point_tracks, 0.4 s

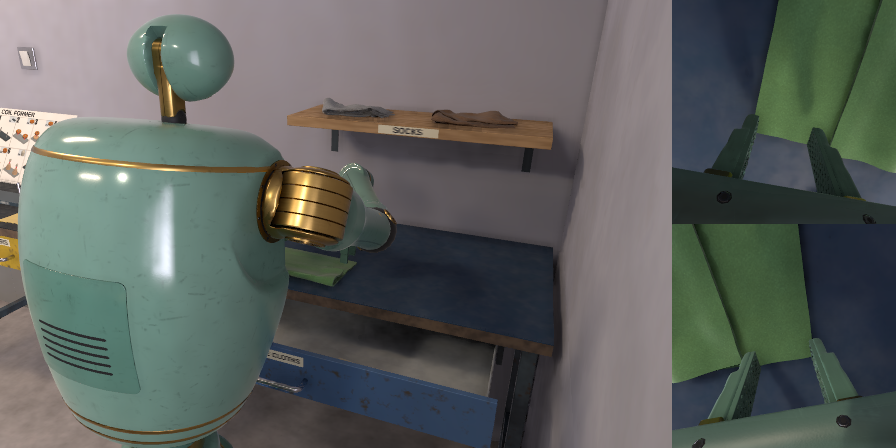R 33 82 1368, -8 92 38, 38 -33 87, 47. L -163 46 1448, 4 94 33, -38 32 -87, 47. Base. Camera 1390, 2 -93 -36
0: (351.4, 212.1, 1.322)
1: (342.6, 258.4, 1.339)
2: (351.6, 248.9, 1.397)
10: (274.2, 198.6, 1.408)
11: (271.9, 243.3, 1.419)
12: (283.2, 235.0, 1.477)
base: (0.000, 0.000, 0.000)

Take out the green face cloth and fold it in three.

0: (351.4, 212.8, 1.323)
1: (342.7, 259.1, 1.340)
2: (351.6, 249.6, 1.398)
10: (274.1, 199.5, 1.408)
11: (272.0, 244.2, 1.420)
12: (283.2, 235.7, 1.478)
